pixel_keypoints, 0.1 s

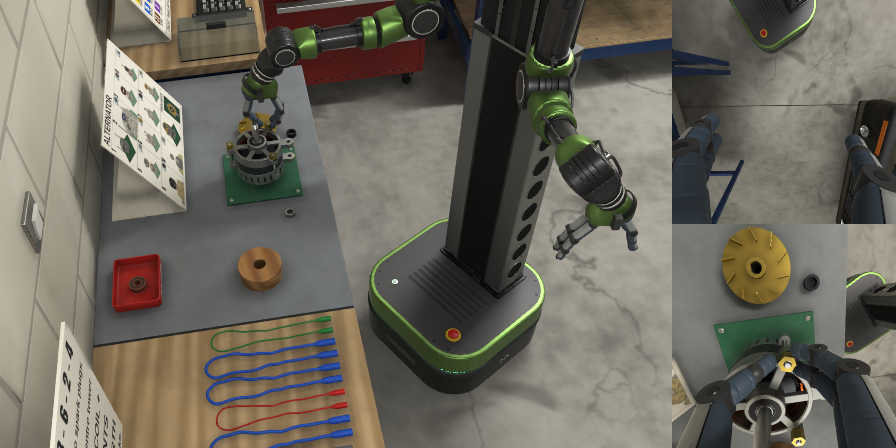R -183 -270 1954, 7 64 76, 99 -14 2, 15, tips 0 -17 146, 12 15 146, -12 16 147. L 524 46 1499, 3 65 76, 100 -6 2, 126, tips 0 75 145, 12 -74 147, -12 -74 147. Base. Camera 1439, -3 -65 -76

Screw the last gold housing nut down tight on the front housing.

R423292499425347499434345499t500507499i500495500m500499500 L772474500793530500722537500 B500500500
